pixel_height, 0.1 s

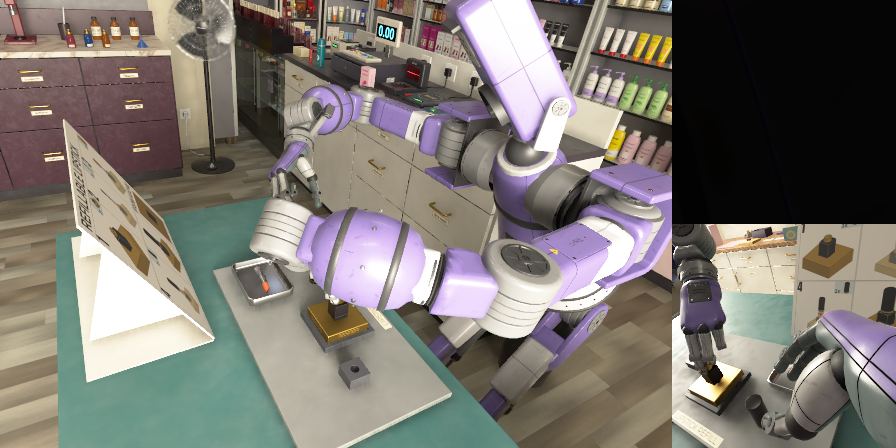R -28 422 756, 47 71 -53, -75 -1 -66, 42, tips 15 18 124, 24 75 126, 6 76 125, -10 40 66. L 35 477 564, 24 97 1, -17 6 -98, 6, tips 16 -35 123, 24 -64 125, 6 -47 119, -10 -43 56. Base. Camera 566, 4 52 85, 100 -8 0

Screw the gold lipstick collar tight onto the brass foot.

R305204144500500500499t500500500m500500500r500500500 L335292086499535499494t502485495i497518493m499499501r500501500 B500500500
